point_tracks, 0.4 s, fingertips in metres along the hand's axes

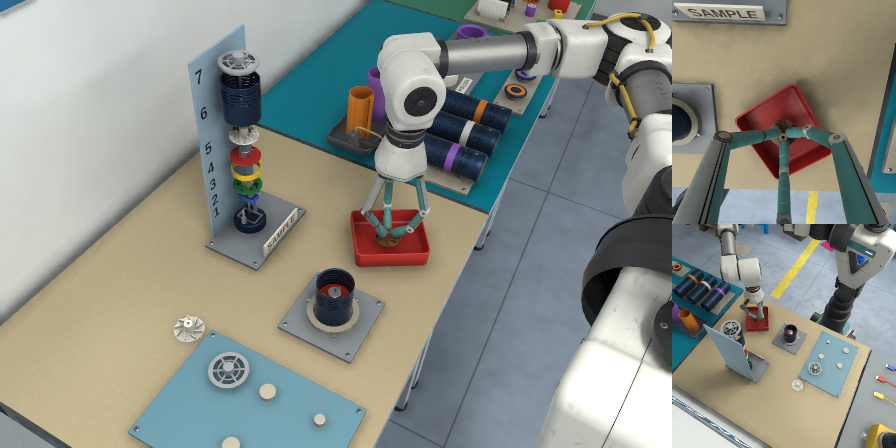R 93 9 1030, -5 69 72, 83 -37 42, 8, tips 0 -11 198, 9 4 199, -9 6 198. Camera 785, 6 -69 -72
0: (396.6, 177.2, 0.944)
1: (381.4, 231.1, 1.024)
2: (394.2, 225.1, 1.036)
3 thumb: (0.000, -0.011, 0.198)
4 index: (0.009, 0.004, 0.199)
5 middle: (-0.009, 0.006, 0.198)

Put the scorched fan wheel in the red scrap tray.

0: (395.6, 185.7, 0.958)
1: (380.9, 237.8, 1.039)
2: (392.7, 232.2, 1.050)
3 thumb: (0.000, -0.012, 0.199)
4 index: (0.010, 0.004, 0.199)
5 middle: (-0.010, 0.006, 0.198)
